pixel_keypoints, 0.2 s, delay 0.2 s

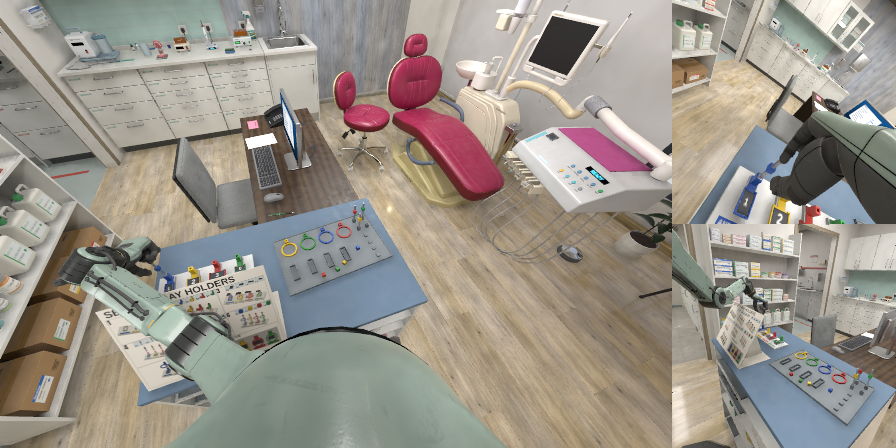R -628 140 798, -3 59 80, -26 -78 57, 12, tips 19 34 149, 21 78 150, 8 52 90, -13 48 80. Base. Camera 872, 0 -64 -77

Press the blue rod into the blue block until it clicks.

R290535510313571504315556511t500500500i500501501m500500500r500500499 B500500500
